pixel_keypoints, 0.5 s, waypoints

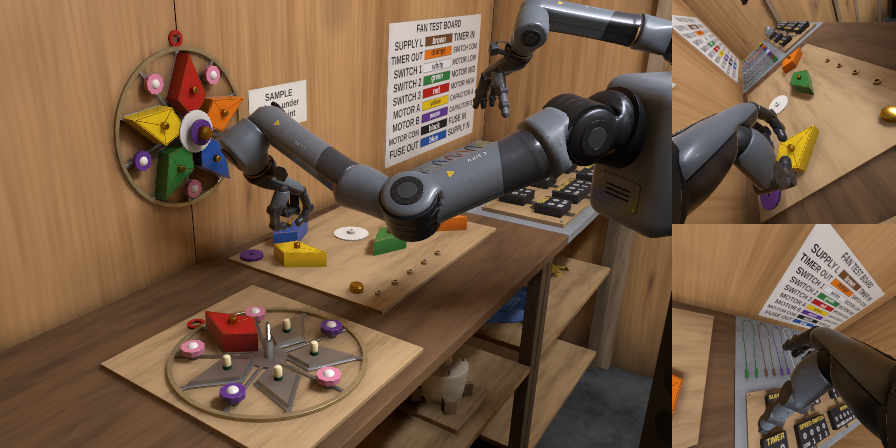R 383 -285 1572, 0 93 36, -30 -35 89, 96, tips 17 -13 122, 29 106 123, 6 107 125, -18 107 121. L -96 7 1321, 0 93 36, -59 29 -75, 11, tips 18 -27 107, 26 -66 109, 6 -44 74, -13 -40 67. Base. Camera 586, 0 -93 -36

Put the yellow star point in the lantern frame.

R658251500 L458436535453520534465512535t500500500i500501500m500500500r500500499 B500500500
